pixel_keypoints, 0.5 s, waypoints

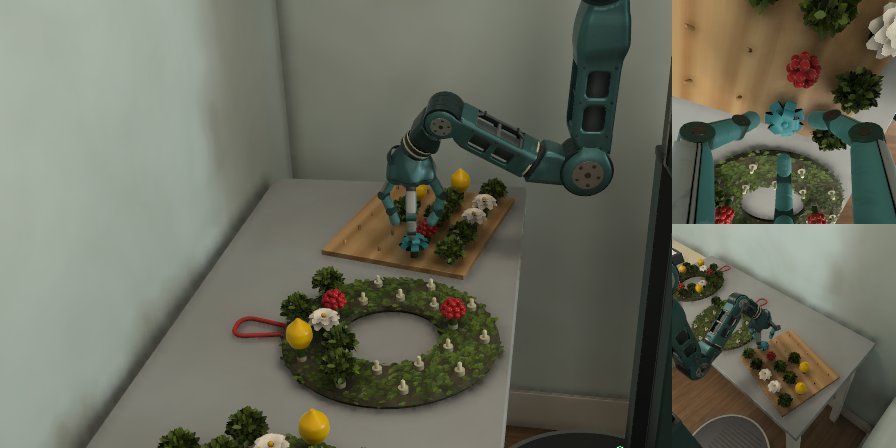R 147 -1 1660, 6 89 45, 80 22 -55, 61, tips 0 -39 152, 34 19 152, -33 19 152. Base. Camera 1695, -7 -89 -45

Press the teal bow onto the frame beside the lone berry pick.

R575439511560517509592530511t500500500i501500501m500500500 B500500500
